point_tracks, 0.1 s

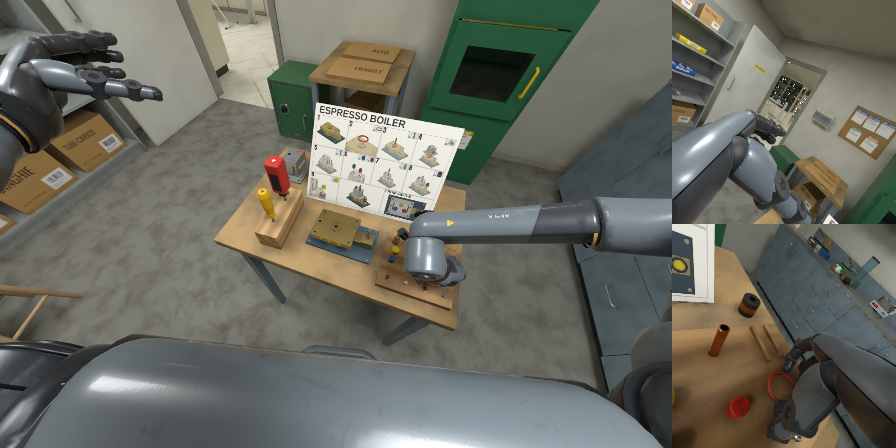R 268 147 618, -1 56 83, 97 -18 13, 22, tips 17 20 108, 26 73 109, 6 44 75, -13 40 67. L -293 -218 317, 63 -45 64, 70 68 -21, 96, tips 17 13 122, 29 -106 123, 6 -107 125, -18 -107 121. Base. Head 5 56. Camera 1435, 0 -56 -83
0: (451.0, 257.2, 0.519)
1: (425.1, 277.9, 0.615)
2: (439.1, 274.6, 0.621)
3: (0.017, 0.020, 0.108)
4: (0.026, 0.073, 0.109)
5: (0.006, 0.044, 0.075)
6: (-0.013, 0.040, 0.067)
10: (-8.7, 70.2, 0.240)
11: (149.1, 92.1, 0.304)
12: (107.6, 47.6, 0.329)
13: (0.017, 0.013, 0.122)
14: (0.029, -0.106, 0.123)
15: (0.006, -0.107, 0.125)
16: (-0.018, -0.107, 0.121)
base: (0.000, 0.000, 0.000)
head: (0.093, 0.977)

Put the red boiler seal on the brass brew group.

0: (450.9, 257.6, 0.520)
1: (425.4, 278.2, 0.616)
2: (438.7, 275.1, 0.621)
3: (0.017, 0.021, 0.107)
4: (0.026, 0.072, 0.108)
5: (0.006, 0.043, 0.072)
6: (-0.013, 0.040, 0.064)
10: (-8.6, 70.3, 0.240)
11: (149.2, 92.1, 0.304)
12: (107.6, 47.6, 0.329)
